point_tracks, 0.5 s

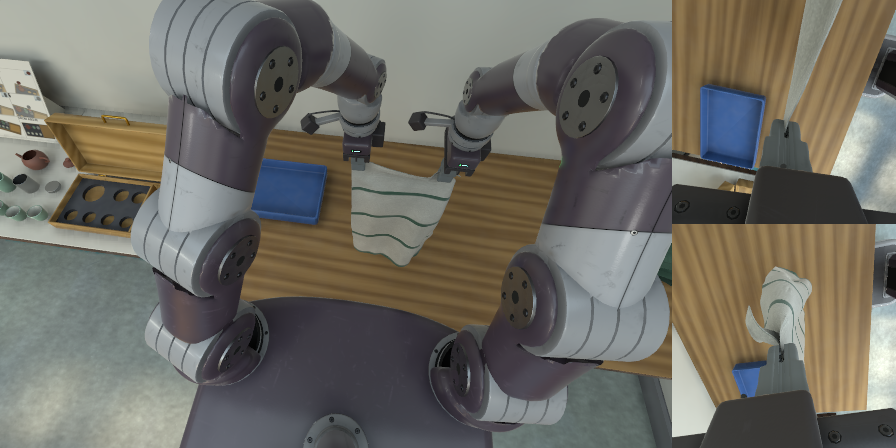R 226 -102 675, 1 39 92, -14 91 -39, 3. L 48 -128 686, 6 40 92, -13 91 -39, 2. Base. Head 8 62. Camera 1021, 0 -47 -88
0: (465.1, 136.7, 0.565)
1: (444.4, 168.9, 0.680)
2: (444.3, 178.3, 0.671)
10: (358.2, 123.3, 0.576)
11: (357.2, 166.4, 0.682)
12: (358.3, 157.6, 0.690)
base: (0.000, 0.000, 0.000)
head: (0.141, 1.082)

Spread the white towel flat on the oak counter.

0: (466.4, 137.1, 0.565)
1: (445.5, 169.7, 0.679)
2: (445.5, 178.0, 0.671)
10: (359.5, 123.5, 0.575)
11: (358.2, 166.3, 0.681)
12: (359.2, 158.2, 0.689)
base: (0.031, -0.129, 0.005)
